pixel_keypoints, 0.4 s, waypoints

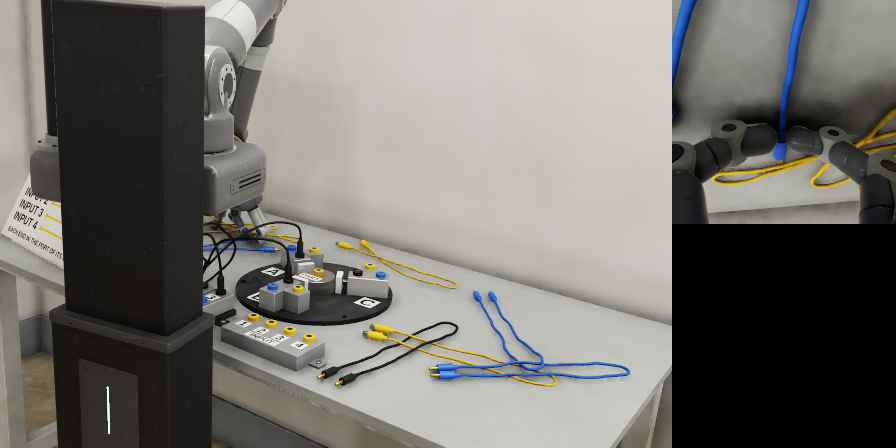R -208 37 1977, 16 85 51, -65 -30 70, 6, tips 0 -18 157, 30 124 158, 0 12 160, -30 120 161. Base. Camera 636, 6 -95 -30

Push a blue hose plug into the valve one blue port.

R405440490418506491413503488t500506498i500491507m500490496r500494504 B500500500
